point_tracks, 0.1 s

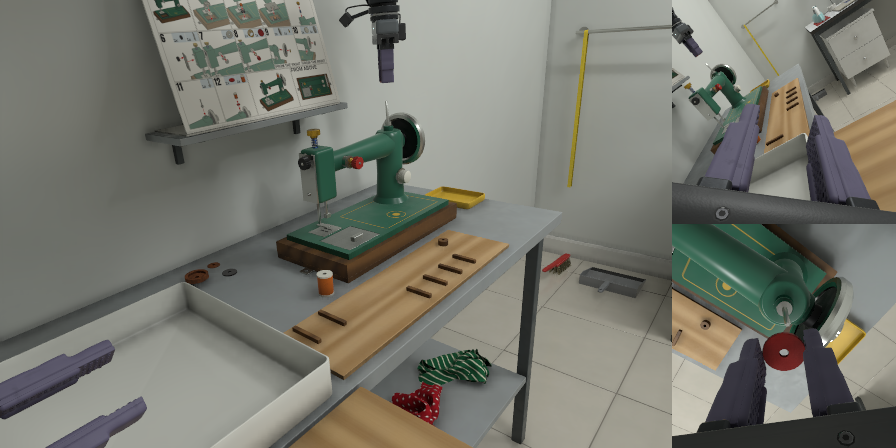R 118 -346 1115, 7 93 36, -4 -36 93, 31. L -164 118 344, 68 -31 67, 58 78 -22, 38. Base. Camera 449, -7 -93 -36
0: (383.4, 20.7, 1.072)
1: (386.8, 76.6, 1.091)
2: (383.8, 75.2, 1.138)
10: (-104.7, 502.1, 0.264)
11: (128.3, 420.6, 0.338)
12: (90.5, 352.1, 0.351)
base: (0.000, 0.000, 0.000)

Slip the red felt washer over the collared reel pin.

0: (381.5, 34.0, 1.089)
1: (385.9, 88.4, 1.105)
2: (383.2, 87.5, 1.150)
10: (-105.9, 502.9, 0.264)
11: (127.5, 421.1, 0.338)
12: (89.7, 352.6, 0.350)
